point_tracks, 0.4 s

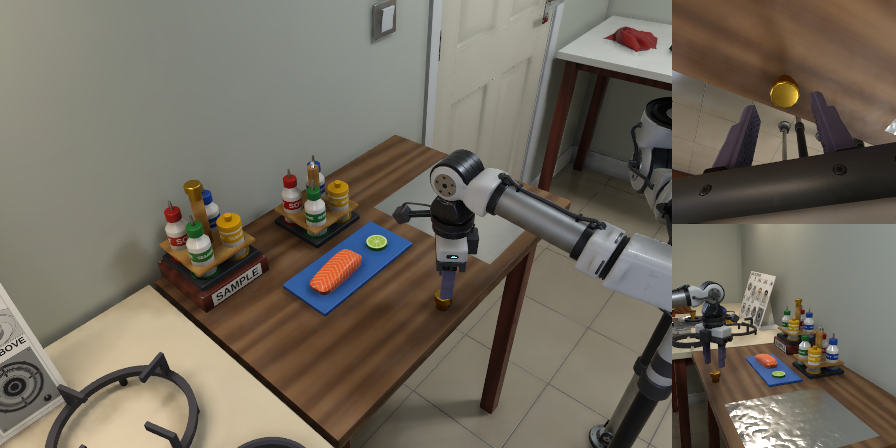R 197 102 936, 5 79 61, 12 -61 78, 49. Base. Camera 735, -5 -79 -62
0: (450.4, 227.4, 0.863)
1: (445.6, 293.4, 0.909)
2: (444.0, 266.7, 0.963)
base: (0.000, 0.000, 0.000)

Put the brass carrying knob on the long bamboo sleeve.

0: (448.3, 244.0, 0.888)
1: (443.7, 307.5, 0.934)
2: (442.2, 280.7, 0.988)
